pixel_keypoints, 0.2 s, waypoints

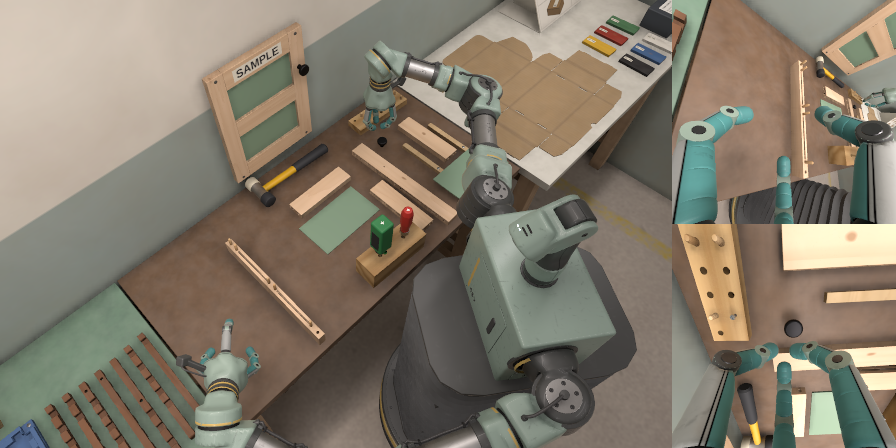R 127 -306 1542, 2 55 83, 19 82 -55, 17, tips 0 -16 147, 14 8 146, -14 9 147. L -231 260 1105, -11 -38 92, 4 -93 -38, 78, tips 0 47 147, 41 -24 147, -40 -24 146. Base. Camera 1233, -3 -54 -84

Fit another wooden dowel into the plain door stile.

R549282536547322533547331537t500501500i500500500m500500500 L389730500393649501395702499t500500500i500500500m500500500 B500500500
